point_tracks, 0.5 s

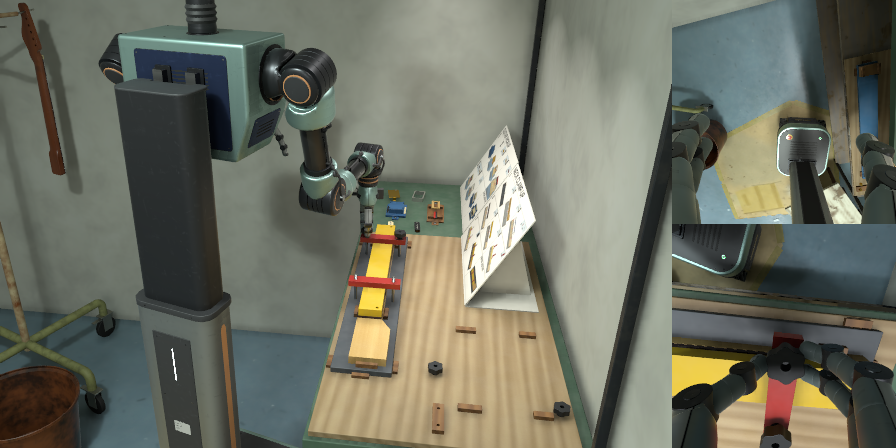R 94 17 1904, 1 91 42, 0 -42 91, 26, tips 0 -22 145, 12 22 147, -12 20 146. L -231 -244 2052, 0 91 42, 91 17 -37, 126, tips 0 75 145, 12 -74 147, -12 -74 147. Base. Camera 936, 0 -91 -42
0: (366.9, 191.7, 1.853)
1: (366.6, 232.0, 1.883)
2: (365.9, 225.4, 1.924)
3: (0.000, -0.022, 0.145)
4: (0.012, 0.022, 0.147)
5: (-0.012, 0.020, 0.146)
10: (261.7, 111.3, 2.001)
11: (283.5, 150.6, 2.025)
12: (244.3, 144.8, 2.079)
13: (0.000, 0.075, 0.145)
14: (0.012, -0.074, 0.147)
15: (-0.012, -0.074, 0.147)
base: (0.000, 0.000, 0.000)

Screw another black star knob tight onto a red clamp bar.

0: (365.7, 191.5, 1.854)
1: (360.4, 229.5, 1.898)
2: (369.6, 227.6, 1.910)
3: (0.000, -0.002, 0.137)
4: (0.012, 0.004, 0.141)
5: (-0.012, 0.004, 0.141)
10: (261.7, 111.4, 2.001)
11: (283.4, 150.6, 2.025)
12: (244.2, 144.8, 2.079)
